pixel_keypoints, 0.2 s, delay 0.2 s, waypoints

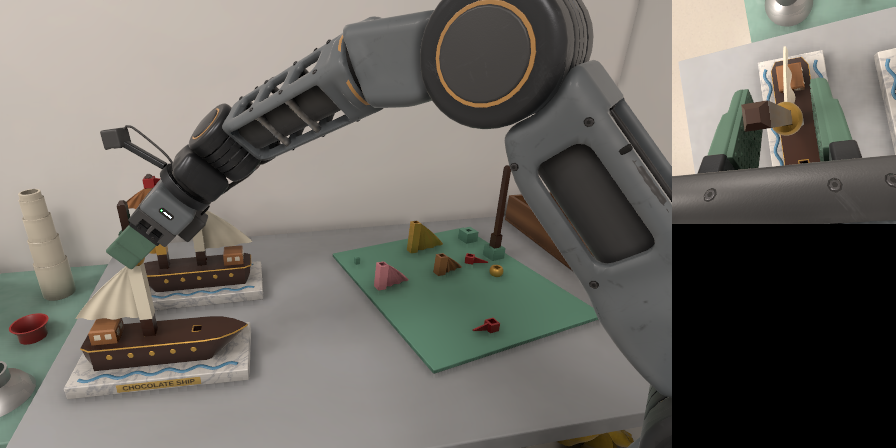R -266 27 582, -72 67 19, -13 -40 91, 39. Base. Camera 1240, 0 -91 -41

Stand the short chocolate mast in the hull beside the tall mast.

R386398492320504503328484481 B500500500
